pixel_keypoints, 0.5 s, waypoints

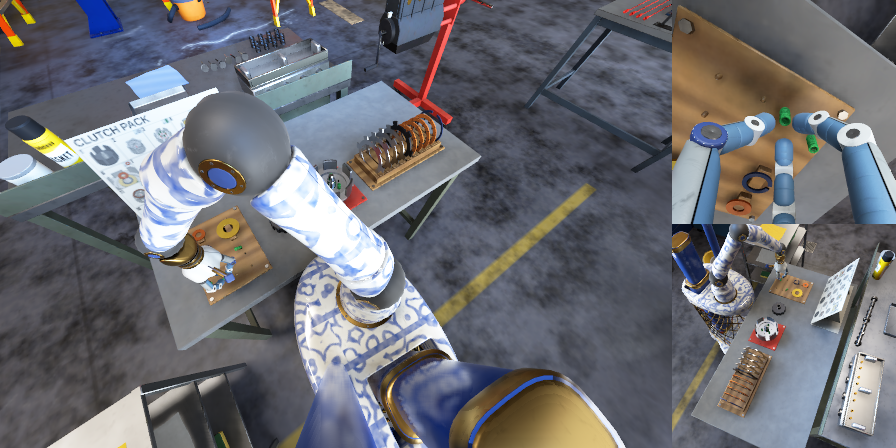R -329 146 643, 0 47 88, -83 50 -27, 19, tips 0 -18 147, 15 9 146, -15 9 147. Base. Camera 689, 0 -47 -88

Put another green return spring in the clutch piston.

R368558534396571530381584527t500500500i501500500m499500500 B500500500
